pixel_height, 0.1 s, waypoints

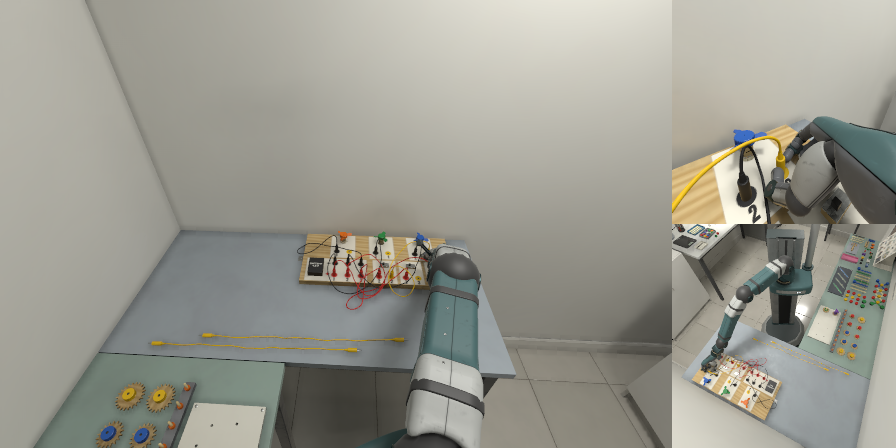R 353 847 853, -30 74 60, 86 -6 50, 6, tips 21 31 108, 18 59 108, 6 45 62. Base. Camera 873, 0 63 77, 100 0 0

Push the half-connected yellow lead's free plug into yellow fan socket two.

R428252032501501501527t495481501i497522502m500498507 B500500500
